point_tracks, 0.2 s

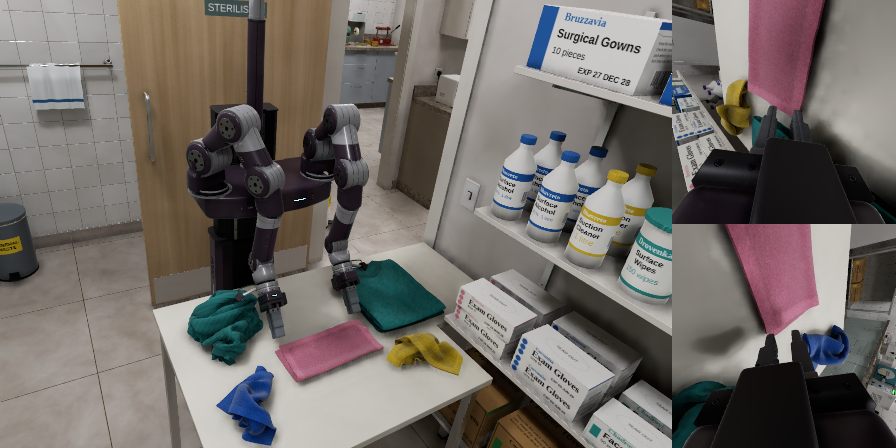R -171 324 1365, 26 95 -19, 40 -29 -87, 22. L 58 278 1504, 26 95 -19, -40 28 87, 22. Base. Camera 1815, 10 -87 -48
0: (267.9, 292.9, 1.389)
1: (275.1, 333.1, 1.384)
2: (279.2, 331.9, 1.347)
10: (343.1, 272.7, 1.526)
11: (349.9, 309.2, 1.522)
12: (355.6, 307.6, 1.485)
base: (0.000, 0.000, 0.000)

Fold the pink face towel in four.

0: (269.1, 282.8, 1.366)
1: (274.9, 323.2, 1.371)
2: (279.5, 323.1, 1.333)
10: (344.1, 263.0, 1.505)
11: (349.4, 299.7, 1.511)
12: (355.4, 299.0, 1.473)
